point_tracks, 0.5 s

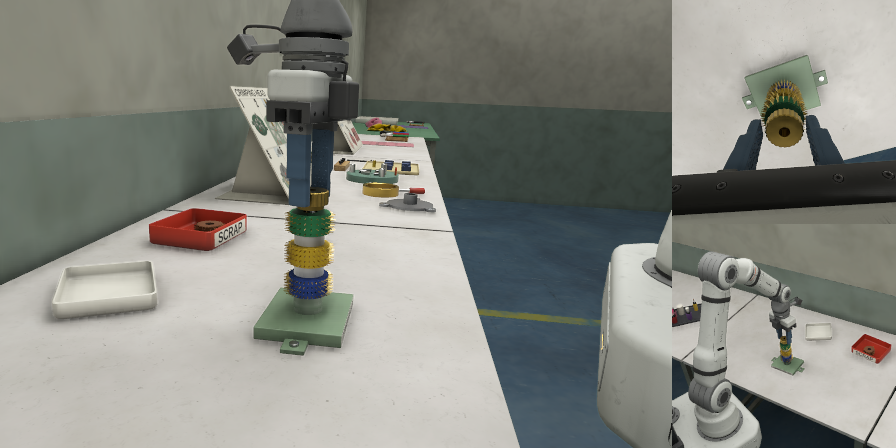R -27 -36 541, -4 97 25, 37 -22 90, 44. Camera 254, 4 -97 -25
0: (312.3, 72.6, 0.511)
1: (296.3, 194.5, 0.512)
2: (321.4, 184.8, 0.571)

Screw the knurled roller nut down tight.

0: (313.7, 72.2, 0.511)
1: (306.1, 190.6, 0.532)
2: (314.0, 187.7, 0.550)
